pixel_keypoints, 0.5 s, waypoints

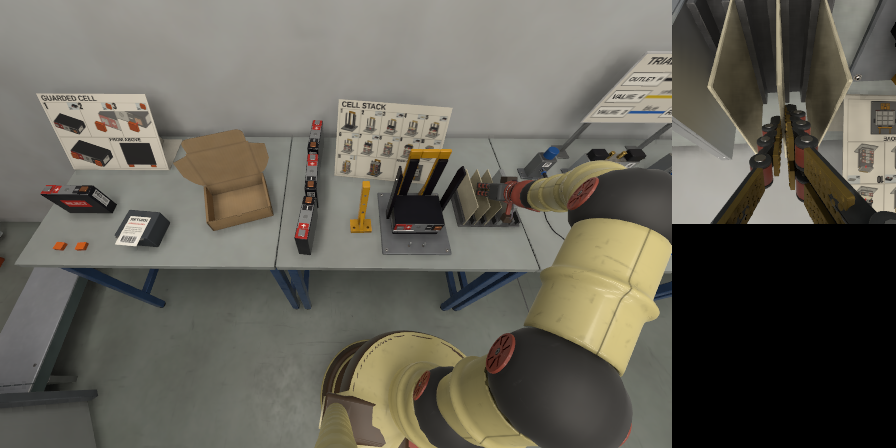R 530 -127 967, 1 -19 98, -100 -1 1, 2. Base. Camera 896, 0 -50 -86

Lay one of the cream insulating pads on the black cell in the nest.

R709420304682397310679395305 B500500500
